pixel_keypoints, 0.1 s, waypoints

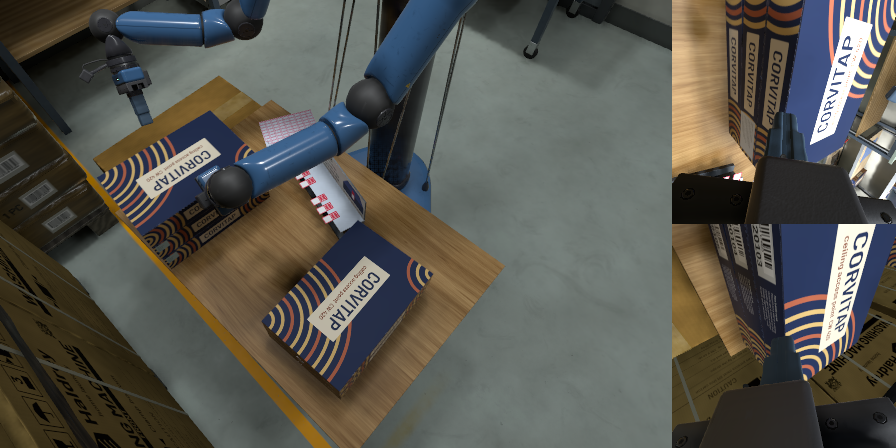R -488 -266 1089, 24 90 38, 64 14 -75, 0. L -287 -69 972, -44 -1 90, -50 -83 -25, 0. Base. Camera 1694, -1 -50 -86

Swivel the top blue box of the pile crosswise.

R290272499309344499311344499 L385449500372448500377459500 B501495503
